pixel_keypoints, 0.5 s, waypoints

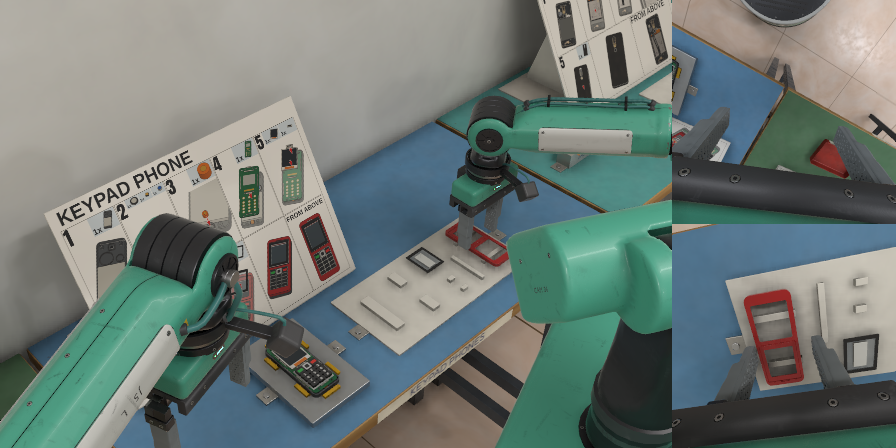R 234 13 1453, 0 77 64, -73 44 -52, 56. L -130 192 890, 0 77 64, -46 57 -68, 110. Camera 987, 0 -77 -64

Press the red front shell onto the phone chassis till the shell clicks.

R650424505657495505628526506 L360661500334852500406717500
